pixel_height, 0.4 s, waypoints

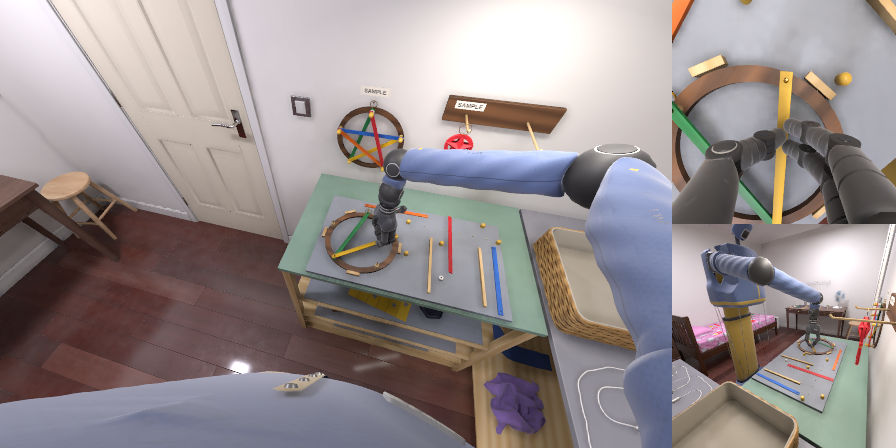R 175 826 583, 1 100 0, 35 0 -94, 0, tips 0 -9 175, 15 9 177, -15 8 178. Base. Camera 886, 0 78 62, 100 0 0

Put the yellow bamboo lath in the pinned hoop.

R380238060500500500509t500491501i500507500m500507500
